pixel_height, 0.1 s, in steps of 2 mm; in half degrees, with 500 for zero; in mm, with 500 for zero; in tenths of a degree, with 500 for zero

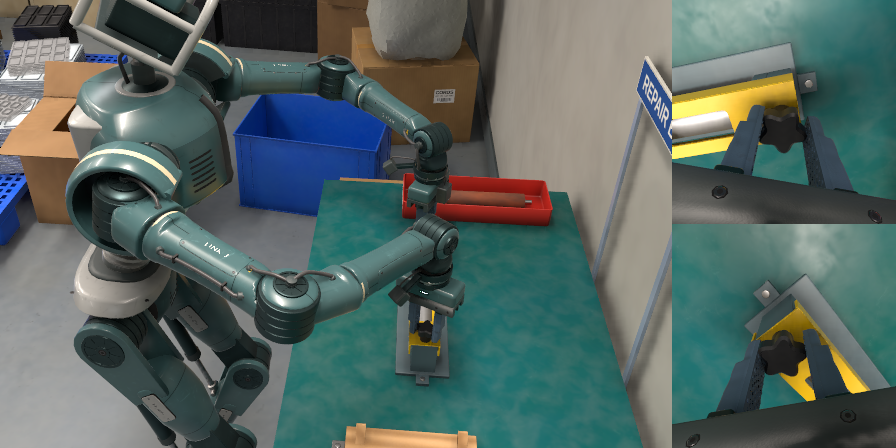R 165 926 953, 0 100 -1, -85 0 53, 33. L 196 926 1273, 0 100 0, 49 0 87, 34. Base. Camera 1827, 0 59 81, 100 0 0

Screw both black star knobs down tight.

R424329451500499500467 L424224451500500500466 B500500500
